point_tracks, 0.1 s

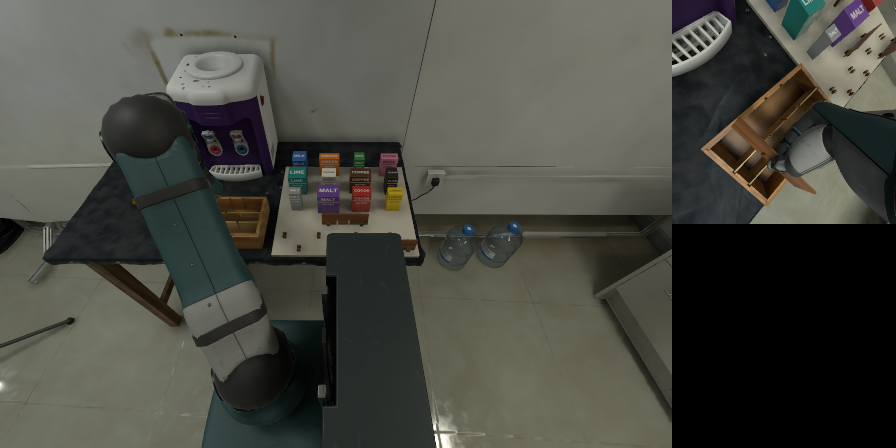R -407 -68 863, -59 55 59, 80 32 50, 0, tips 15 29 126, 20 41 115, 5 42 113. Base. Head -90 52. Camera 1533, 0 -61 -79
0: (213.1, 174.4, 0.792)
1: (196.0, 199.1, 0.858)
2: (203.0, 201.5, 0.868)
3: (0.015, 0.029, 0.126)
4: (0.020, 0.041, 0.115)
5: (0.005, 0.042, 0.113)
base: (0.000, 0.000, 0.000)
head: (-1.570, 0.909)

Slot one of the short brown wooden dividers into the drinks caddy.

0: (214.0, 177.8, 0.801)
1: (197.2, 201.6, 0.868)
2: (204.0, 204.0, 0.878)
3: (0.016, 0.041, 0.123)
4: (0.020, 0.037, 0.112)
5: (0.005, 0.040, 0.111)
head: (-1.567, 0.909)
